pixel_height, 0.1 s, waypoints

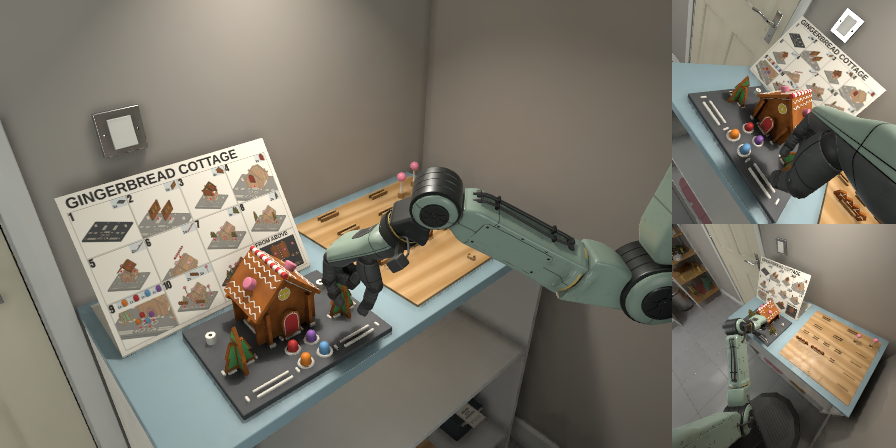R 6 544 668, -4 100 2, -86 -4 51, 13, tips 19 33 148, 21 79 150, 8 52 90, -13 48 80. Camera 631, -2 50 87, 100 4 0

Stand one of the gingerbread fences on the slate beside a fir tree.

R381284087501510500501t500499500i500500500m500500500r500501499
